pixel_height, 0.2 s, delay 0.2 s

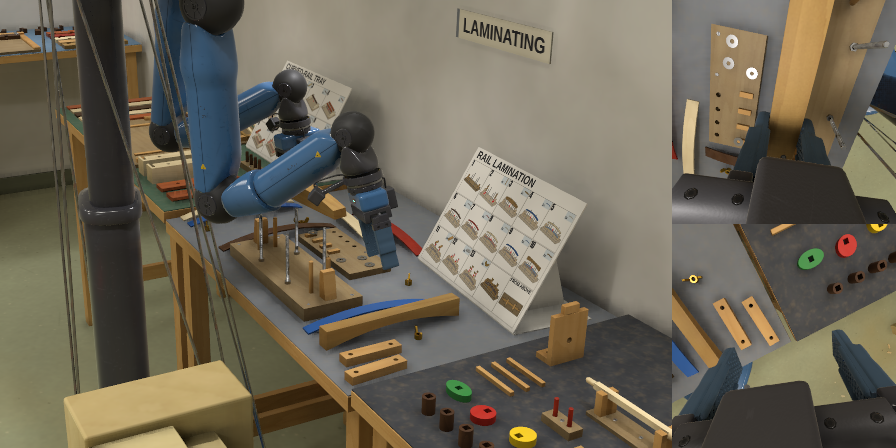R 86 683 1617, 24 96 -12, 22 -17 -96, 94. L -65 721 2108, 14 99 -4, -87 10 -48, 30. Base. Camera 935, 0 36 93, 100 -1 0

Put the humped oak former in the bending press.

R381254252 L294200188500501508470 B500500500
